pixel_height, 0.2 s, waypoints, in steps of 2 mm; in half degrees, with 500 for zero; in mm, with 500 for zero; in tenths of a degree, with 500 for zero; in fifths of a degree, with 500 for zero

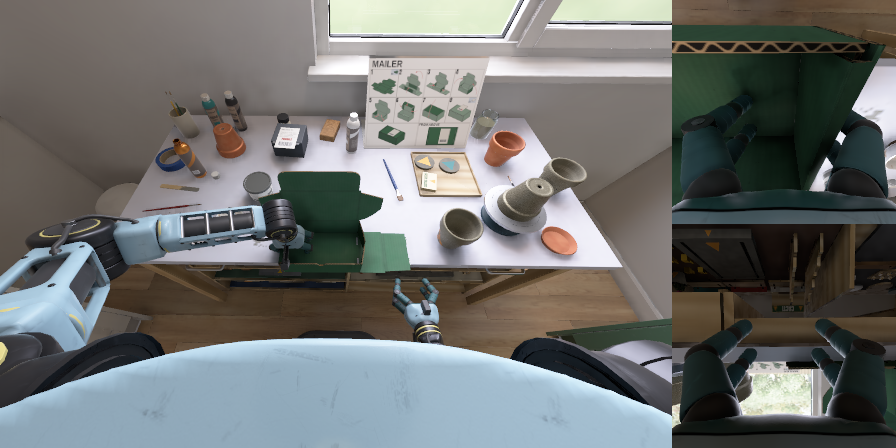R 226 680 179, 0 46 89, -100 0 0, 65, tips 18 -41 131, 19 40 131, -19 40 131, -19 -40 131. L -129 622 292, -4 98 19, -100 -4 1, 65, tips 18 40 131, 19 -41 131, -19 -41 131, -19 40 131. Base. Head 1 60. Camera 1394, 0 86 51, 100 0 0

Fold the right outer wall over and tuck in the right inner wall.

R409286357500500500501t500500500i500501500m500500500r500500500 L293245383500500503512t500500500i500489500m500500500r500500500 B500500500
